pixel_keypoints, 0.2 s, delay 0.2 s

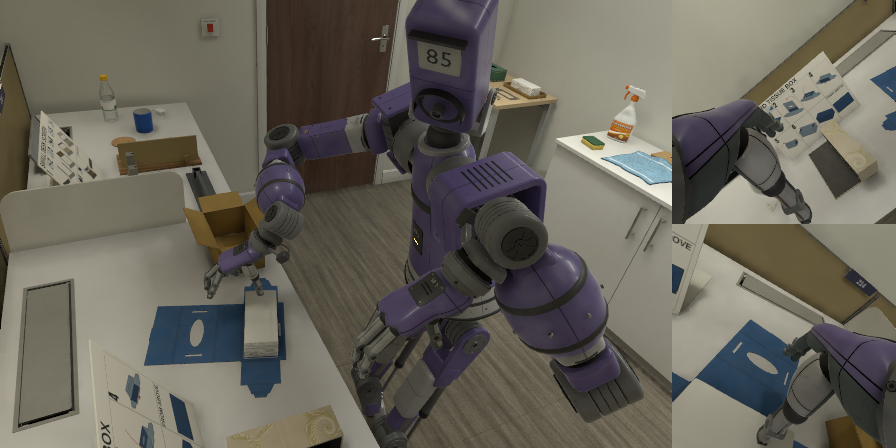R -237 159 1164, -11 81 57, -99 -2 -16, 96, tips 15 -10 123, 24 104 125, 6 104 126, -10 41 66. L 84 171 674, -8 81 58, 95 -11 28, 96, tips 15 12 123, 21 -106 124, 4 -106 125, -13 -107 122. Base. Camera 1769, 8 -82 -57

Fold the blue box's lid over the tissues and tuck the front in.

R399540500424599500374599500t500499500i500500500m500501499r500500500 L571597502595681504518704504 B500500500
